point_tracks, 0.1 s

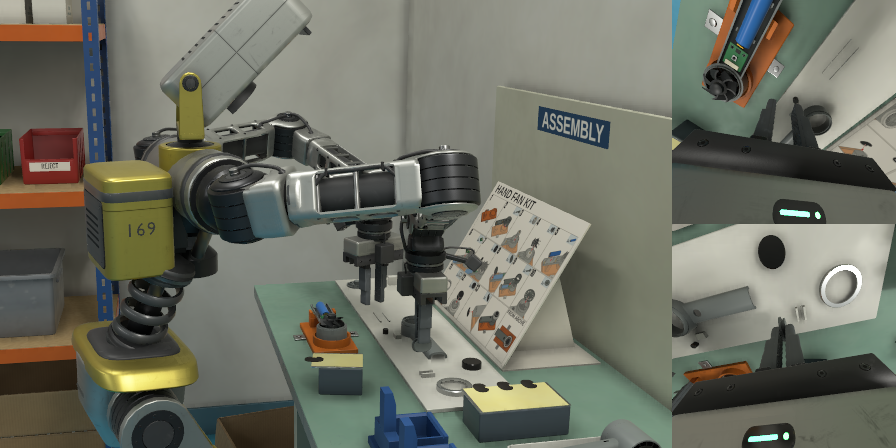R 151 193 1520, -1 97 23, 20 23 -95, 7. L 71 141 1689, -1 97 22, 83 -11 55, 23. Base. Camera 604, 1 -97 -23
0: (423.9, 267.7, 1.493)
1: (419.2, 331.1, 1.533)
2: (423.7, 336.4, 1.508)
10: (372.9, 235.7, 1.662)
11: (380.3, 294.0, 1.700)
12: (362.5, 297.5, 1.677)
base: (0.000, 0.000, 0.000)

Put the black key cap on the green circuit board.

0: (423.5, 267.5, 1.494)
1: (419.4, 331.5, 1.531)
2: (422.8, 335.5, 1.512)
10: (384.2, 245.2, 1.670)
11: (390.9, 302.5, 1.711)
12: (375.1, 307.0, 1.683)
